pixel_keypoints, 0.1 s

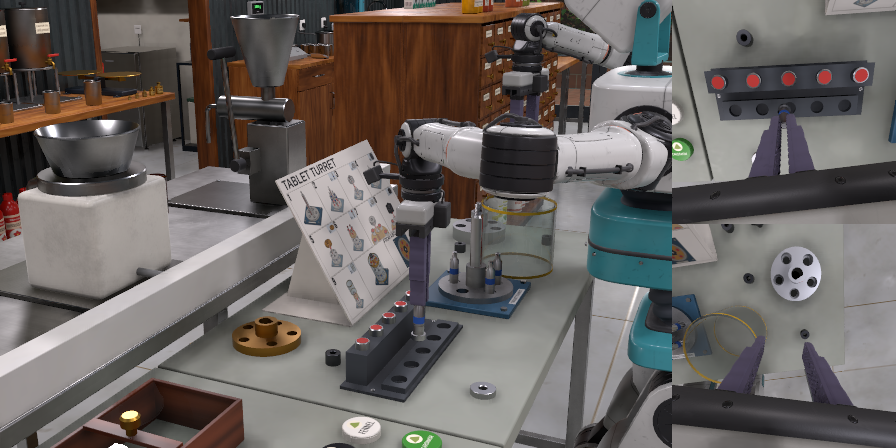R 426 -181 1833, 2 96 29, 66 -23 71, 54. L 136 117 1316, 1 96 28, 34 -26 90, 9. Base. Camera 614, -2 -96 -29

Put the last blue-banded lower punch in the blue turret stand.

R687301500676384500692376500 L592488534592586531589593538 B500500500
